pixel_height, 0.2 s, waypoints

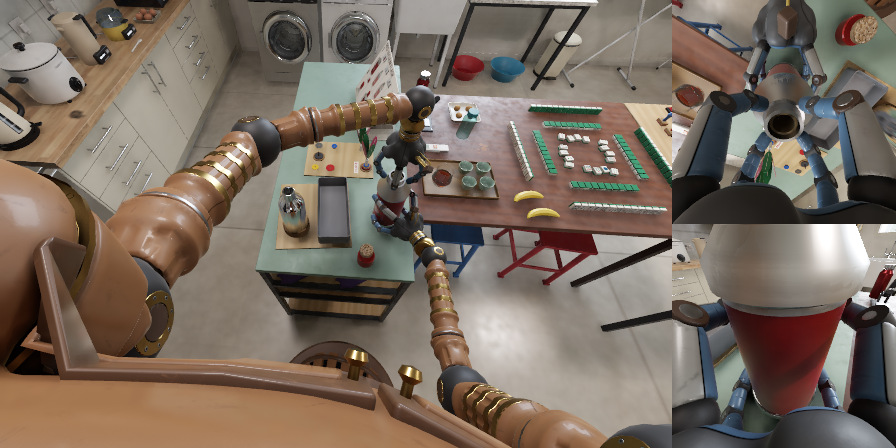R 205 891 617, -42 15 89, 69 70 21, 145, tips 0 -84 179, 78 4 179, 5 81 179, -81 -4 179. L 207 728 614, 0 100 0, -30 0 -95, 64, tips 0 42 179, 42 0 179, -1 -42 179, -42 0 179. Base. Head 16 59. Camera 980, 0 86 51, 100 0 0

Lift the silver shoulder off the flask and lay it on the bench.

R387202089501500500485t502516501i474481497m480473497r526519497 L396175253500549500501i499500500m500500500r500500500 B500500500
